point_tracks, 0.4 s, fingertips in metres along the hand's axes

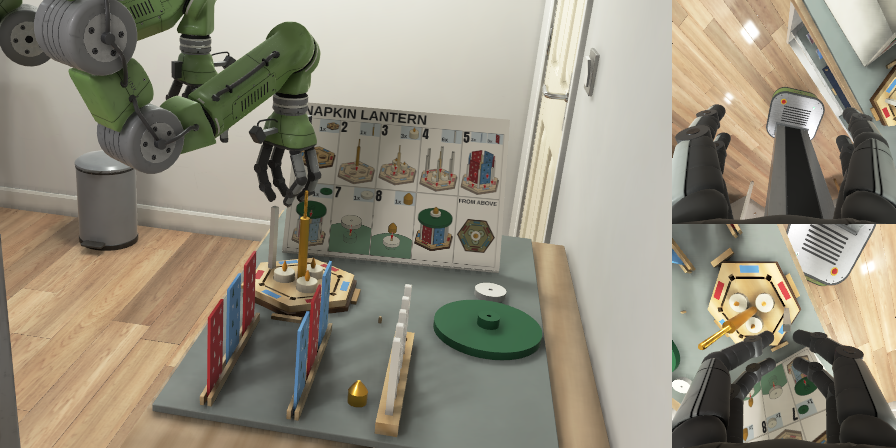R -87 -53 1421, -6 93 37, -79 -28 55, 20, tips 18 -18 146, 18 18 146, -18 18 147, -18 -18 147. L -278 -190 1591, -7 93 37, 65 32 -68, 126, tips 18 74 147, 18 -74 147, -18 -74 147, -18 74 147. Base. Camera 657, 7 -93 -37
0: (288.3, 126.9, 1.376)
1: (294.2, 195.9, 1.410)
2: (276.9, 190.1, 1.432)
3 thumb: (0.018, -0.018, 0.146)
4 index: (0.018, 0.018, 0.146)
5 middle: (-0.018, 0.018, 0.147)
6 ring: (-0.018, -0.018, 0.147)
10: (194.5, 66.2, 1.547)
11: (214.7, 136.1, 1.541)
12: (175.2, 118.2, 1.641)
13 thumb: (0.018, 0.074, 0.147)
14 index: (0.018, -0.074, 0.147)
15 middle: (-0.018, -0.074, 0.147)
16 ring: (-0.018, 0.074, 0.147)
base: (0.000, 0.000, 0.000)

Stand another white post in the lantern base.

0: (338.0, 113.9, 1.330)
1: (344.0, 184.9, 1.367)
2: (322.7, 180.2, 1.382)
3 thumb: (0.018, -0.019, 0.146)
5 middle: (-0.018, 0.018, 0.146)
10: (194.8, 66.3, 1.547)
11: (215.0, 136.2, 1.542)
12: (175.5, 118.3, 1.642)
